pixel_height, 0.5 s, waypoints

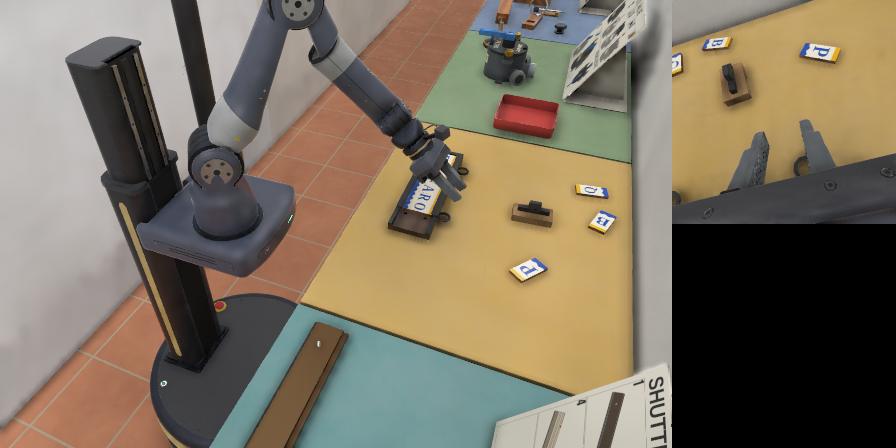R 268 705 901, 67 66 -34, -42 -4 -91, 36. Base. Camera 795, -1 67 75, 100 1 0

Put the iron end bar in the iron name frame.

R533190078505486506500 B500500500
